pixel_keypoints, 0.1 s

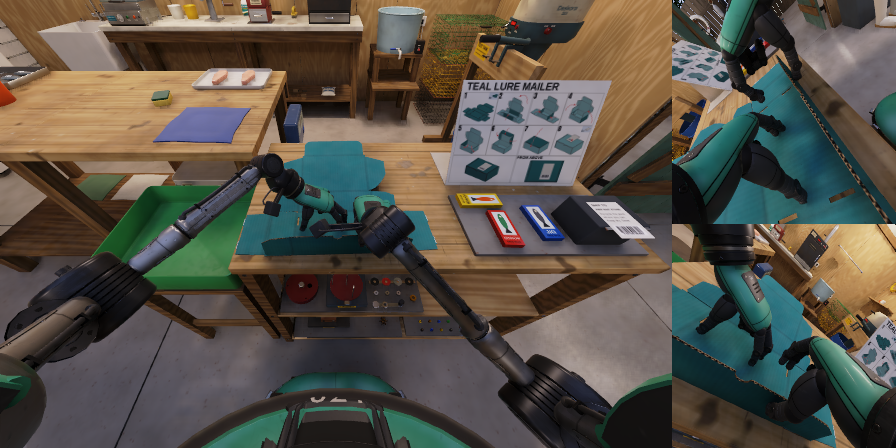R 61 8 551, 1 46 89, 0 -89 46, 59, tips 15 6 124, 23 80 125, 6 80 125, -10 40 66, -21 39 59. L -38 6 618, 2 63 78, -100 5 -1, 93, tips 16 7 125, 23 -101 125, 6 -101 125, -10 -40 66, -21 -39 60. Base. Head 0 46. Camera 496, 0 -64 -77

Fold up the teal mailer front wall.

R530486452525546465524495467t500494499i500506500m500506500r500500500l500500500 L483459511463506507506504509t500502499i500500500m502500501r500500500l500500500 B500500500
